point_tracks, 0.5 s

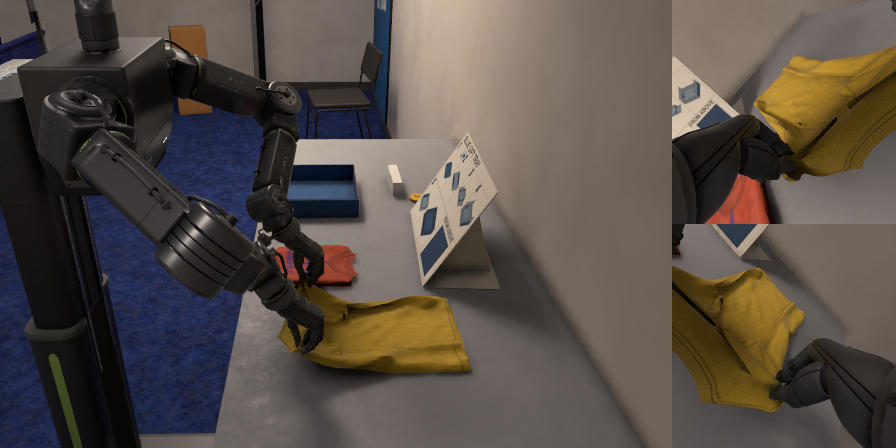R -62 227 1117, -9 89 45, 99 3 14, 1, tips 14 31 105, 18 44 106, 1 44 106, -10 38 102, -23 40 92. L -66 127 1309, -9 88 47, -99 -10 0, 0, tips 14 -36 105, 18 -47 107, 3 -45 105, -10 -38 102, -23 -40 92. Base. Camera 808, 1 -89 -46
0: (306.8, 288.7, 1.063)
1: (297.2, 341.3, 1.116)
2: (307.9, 341.3, 1.119)
3: (0.014, 0.031, 0.105)
4: (0.018, 0.044, 0.106)
5: (0.001, 0.044, 0.106)
6: (-0.010, 0.038, 0.102)
7: (-0.023, 0.040, 0.092)
10: (309.2, 233.1, 1.253)
11: (301.1, 279.2, 1.309)
12: (310.0, 280.1, 1.309)
13: (0.014, -0.036, 0.105)
14: (0.018, -0.047, 0.107)
15: (0.003, -0.045, 0.105)
16: (-0.010, -0.038, 0.102)
17: (-0.023, -0.040, 0.092)
base: (0.000, 0.000, 0.000)

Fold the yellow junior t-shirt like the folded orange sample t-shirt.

0: (295.0, 298.3, 1.072)
1: (285.2, 349.9, 1.124)
2: (295.5, 350.1, 1.127)
3: (0.019, 0.073, 0.080)
4: (0.015, 0.020, 0.094)
5: (0.005, 0.032, 0.099)
6: (-0.010, 0.039, 0.102)
7: (-0.023, 0.041, 0.092)
10: (299.3, 241.9, 1.262)
11: (290.5, 287.1, 1.318)
12: (299.3, 288.1, 1.318)
13: (0.018, -0.074, 0.079)
14: (0.015, -0.022, 0.094)
15: (0.004, -0.035, 0.100)
